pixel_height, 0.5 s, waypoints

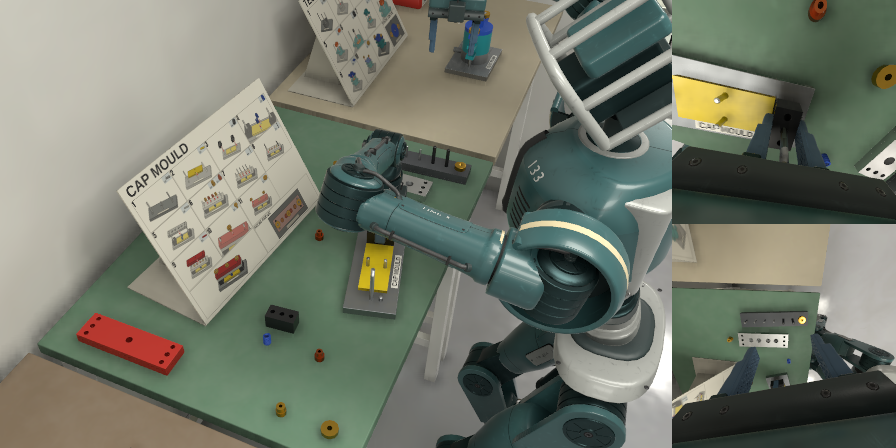R 248 745 1362, 0 100 0, 99 0 -15, 70. L 99 999 1068, 1 100 0, 16 0 99, 29. Base. Camera 1046, 0 68 74, 100 -1 0

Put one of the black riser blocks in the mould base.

R451046301 L380232040500500500513 B500500500
